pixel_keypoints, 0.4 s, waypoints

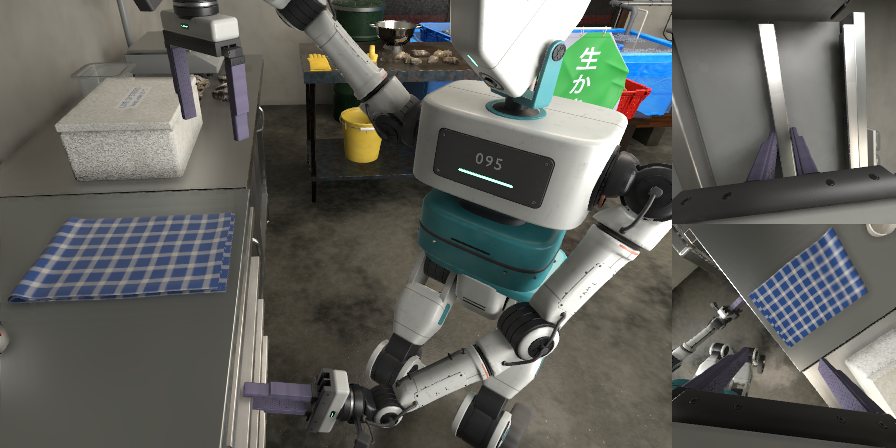R -207 -174 734, -2 82 57, -78 -37 51, 128. L -153 301 762, -95 -17 -25, 28 -80 -52, 24. Camera 780, 2 -82 -57

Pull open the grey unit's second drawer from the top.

R387256575424375571370344565 L496756503433743510430753494
